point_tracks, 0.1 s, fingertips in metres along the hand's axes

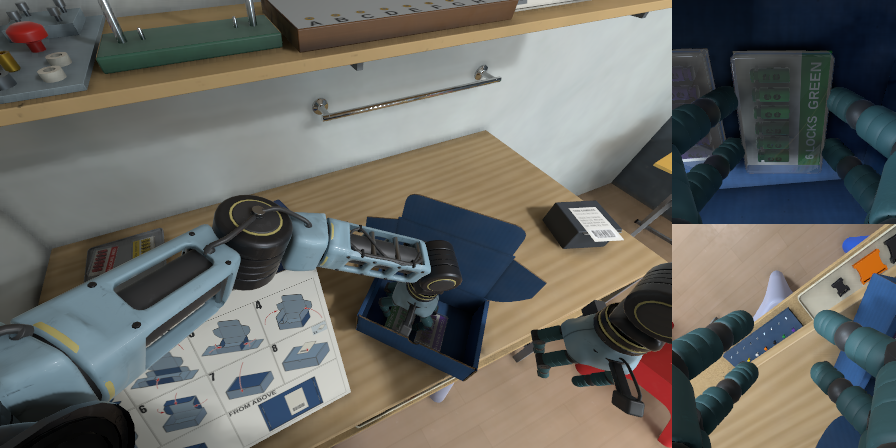R 365 229 489, 0 65 76, -97 -18 16, 35, tips 19 -25 131, 19 25 131, -19 26 131, -19 -25 131. L 152 199 675, -7 58 81, -89 -40 21, 50, tips 19 32 130, 19 -34 131, -19 -33 131, -19 33 131. Base. Camera 1495, 0 -66 -75
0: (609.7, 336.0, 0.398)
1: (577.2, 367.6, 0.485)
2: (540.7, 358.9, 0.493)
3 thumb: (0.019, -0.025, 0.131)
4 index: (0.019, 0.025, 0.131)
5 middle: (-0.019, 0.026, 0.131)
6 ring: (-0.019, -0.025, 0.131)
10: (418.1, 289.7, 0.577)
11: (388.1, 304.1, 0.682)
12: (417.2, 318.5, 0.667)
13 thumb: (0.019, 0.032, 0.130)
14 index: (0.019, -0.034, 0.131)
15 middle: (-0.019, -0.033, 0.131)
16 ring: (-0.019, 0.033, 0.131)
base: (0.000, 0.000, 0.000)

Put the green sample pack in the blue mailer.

0: (609.8, 336.1, 0.398)
1: (577.0, 367.7, 0.484)
2: (540.9, 359.1, 0.493)
6 ring: (-0.019, -0.026, 0.131)
10: (417.6, 290.3, 0.580)
11: (390.9, 305.9, 0.683)
12: (413.7, 317.2, 0.672)
13 thumb: (0.019, 0.021, 0.128)
14 index: (0.019, -0.016, 0.127)
15 middle: (-0.019, -0.016, 0.127)
16 ring: (-0.019, 0.017, 0.127)
